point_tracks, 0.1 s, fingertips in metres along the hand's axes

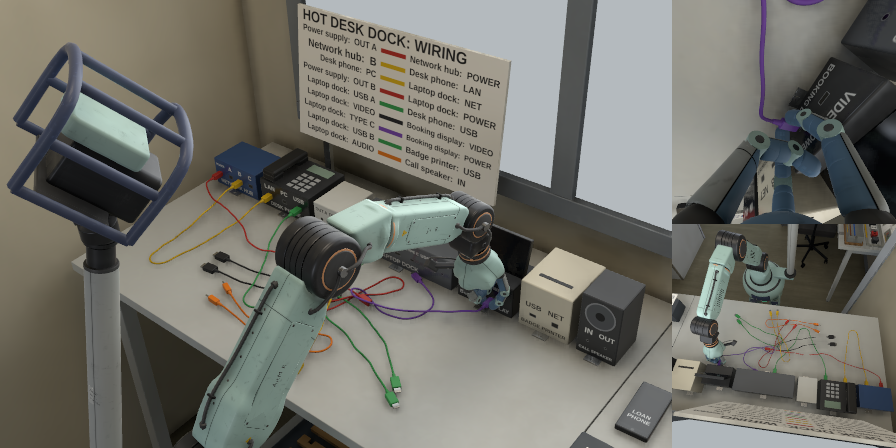R 296 154 1707, 26 67 70, 65 -66 38, 19, tips 0 28 102, 12 3 148, -11 4 148. Base. Camera 1179, -7 -81 -58
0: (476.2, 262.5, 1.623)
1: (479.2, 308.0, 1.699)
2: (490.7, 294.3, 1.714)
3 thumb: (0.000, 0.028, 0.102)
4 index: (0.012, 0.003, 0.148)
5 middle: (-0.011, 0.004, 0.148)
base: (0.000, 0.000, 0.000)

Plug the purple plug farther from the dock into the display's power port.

0: (477.2, 262.5, 1.623)
1: (482.1, 305.3, 1.702)
2: (489.1, 296.7, 1.712)
4 index: (-0.008, 0.001, 0.138)
5 middle: (0.009, 0.003, 0.138)
